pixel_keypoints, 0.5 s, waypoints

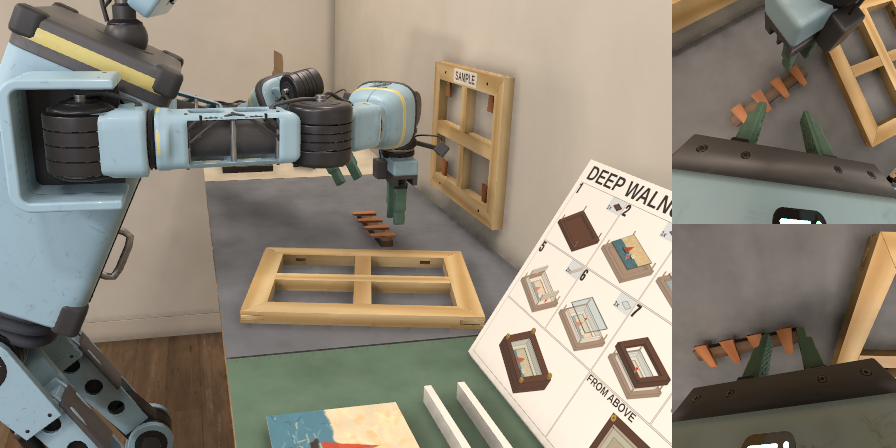R 117 -18 1377, -1 95 31, 21 31 -93, 35. L 23 -98 1436, 45 89 -8, -60 24 -77, 49. Base. Camera 459, 1 -95 -30

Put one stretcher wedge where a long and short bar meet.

R560402502554485502562497502 L487350510504430511523421512 B500500500
